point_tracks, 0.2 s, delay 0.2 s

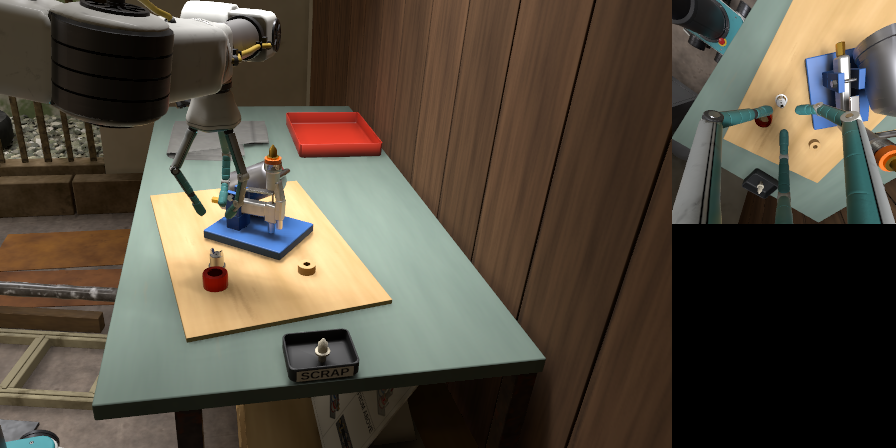R -201 -28 985, -6 89 46, 92 -14 37, 40, tips 0 -26 199, 23 13 199, -22 13 200. Camera 562, 5 -89 -46
0: (213.8, 139.1, 0.929)
1: (199.1, 208.5, 0.973)
2: (233.8, 204.1, 0.996)
3: (0.000, -0.026, 0.199)
4: (0.023, 0.013, 0.199)
5: (-0.022, 0.013, 0.200)

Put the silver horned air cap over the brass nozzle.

0: (211.5, 175.2, 0.954)
1: (197.5, 241.8, 0.996)
2: (230.8, 235.8, 1.022)
